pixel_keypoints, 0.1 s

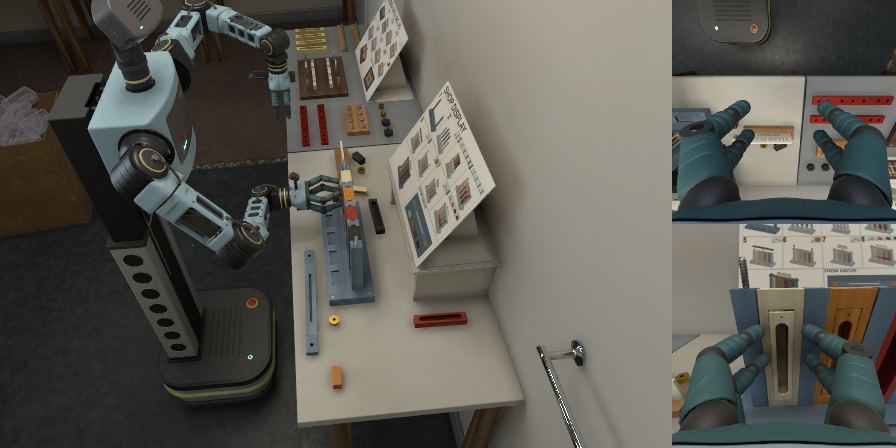R 0 -93 1494, 99 -11 -1, 7 73 -68, 37, tips 18 -28 131, 19 26 131, -19 31 132, -19 -25 131. L -172 -377 1646, 3 68 73, -8 -73 68, 69, tips 18 43 131, 19 -43 131, -19 -43 131, -19 43 131. Base. Camera 1180, -4 -68 -73

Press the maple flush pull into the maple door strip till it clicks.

R455459502494445500496461506t500511500i500488500m500489500r500509501 L442275501446314499446335503t500501500i500500500m500500500r500501500 B500500500
